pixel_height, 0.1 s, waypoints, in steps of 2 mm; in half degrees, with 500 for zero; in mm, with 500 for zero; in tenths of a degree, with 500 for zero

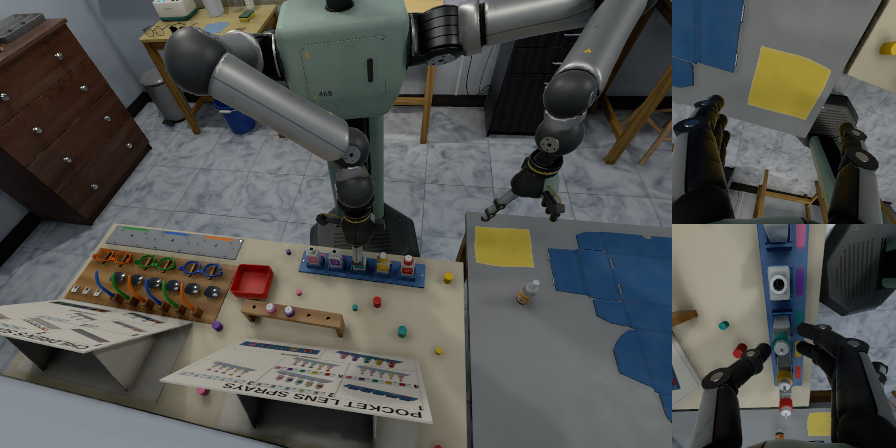R -20 699 438, 0 100 0, 17 0 99, 28, tips 0 -24 145, 23 23 147, 0 22 146, -23 102 130. L 366 667 500, 0 100 1, -100 0 -5, 126, tips 0 76 145, 23 -74 147, 0 -74 147, -23 -74 147. Base. Camera 1557, -9 79 60, 99 12 0

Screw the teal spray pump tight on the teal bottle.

R360249429501440499501t500499499i500499500m500500500r500500500 L518212445499500500500 B501500500
